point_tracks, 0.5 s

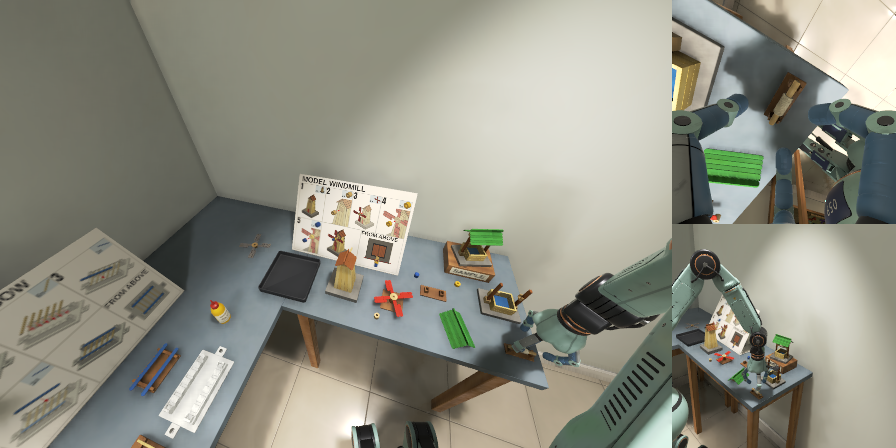R 513 321 591, -1 72 70, -30 66 -69, 60, tips 0 -47 147, 29 17 136, -29 17 136. Base. Camera 702, 0 -72 -69
0: (561.9, 326.5, 0.508)
1: (525.1, 329.5, 0.619)
2: (534.2, 361.1, 0.563)
3: (0.000, -0.047, 0.147)
4: (0.029, 0.017, 0.136)
5: (-0.029, 0.017, 0.136)
base: (0.000, 0.000, 0.000)

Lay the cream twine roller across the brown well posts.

0: (557.8, 330.3, 0.517)
1: (523.6, 336.7, 0.620)
2: (529.8, 359.0, 0.581)
3: (0.000, -0.028, 0.134)
4: (0.022, 0.013, 0.132)
5: (-0.023, 0.014, 0.132)
